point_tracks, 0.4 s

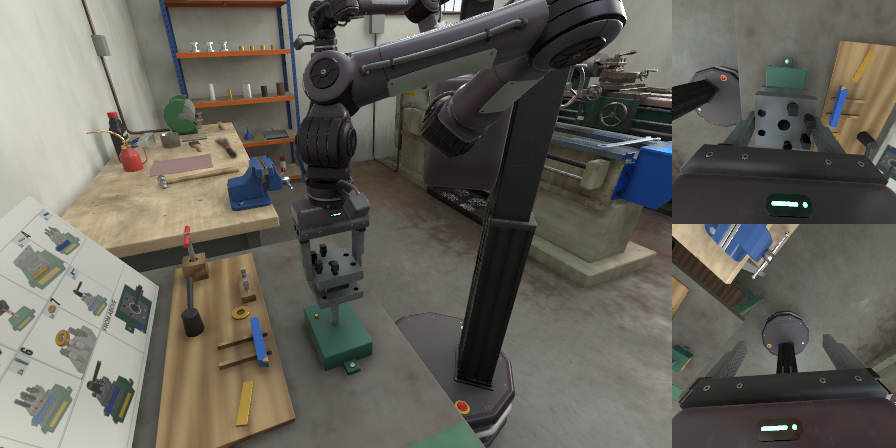R -26 -384 987, 4 88 47, 34 -45 82, 110. L -5 70 545, 4 88 47, -94 20 -29, 76. Base. Camera 481, -3 -88 -47
0: (324.3, 51.4, 0.930)
1: (318.2, 99.1, 0.933)
2: (333.7, 93.4, 1.040)
10: (328.8, 199.0, 0.489)
11: (304.6, 271.7, 0.531)
12: (358.4, 258.3, 0.559)
base: (0.000, 0.000, 0.000)

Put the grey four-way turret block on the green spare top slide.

0: (324.4, 51.3, 0.931)
1: (318.3, 99.1, 0.934)
2: (333.8, 93.3, 1.041)
10: (329.3, 201.5, 0.492)
11: (308.0, 272.8, 0.536)
12: (355.9, 260.8, 0.561)
